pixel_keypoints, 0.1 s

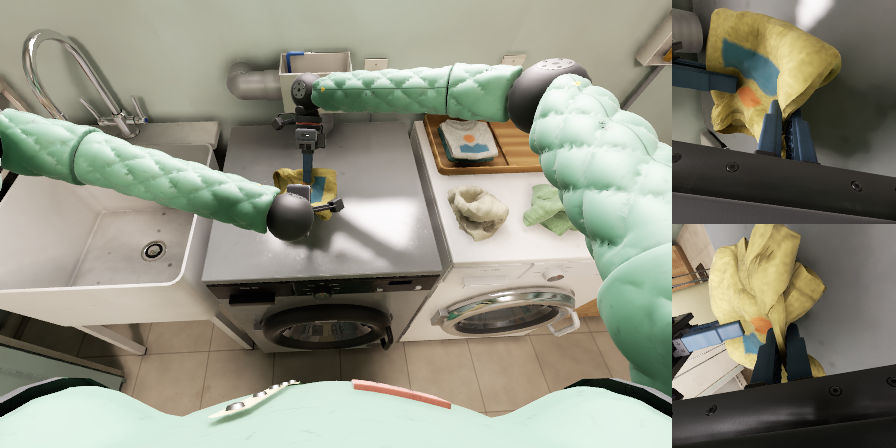R -74 -122 833, -4 97 26, 4 -26 97, 7. L -77 -43 783, 3 -15 99, -4 99 15, 6. Base. Head 0 56. Camera 723, 0 -55 -83

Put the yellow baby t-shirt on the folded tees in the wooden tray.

R478355494474427499475426489 L459476492468475492469464494
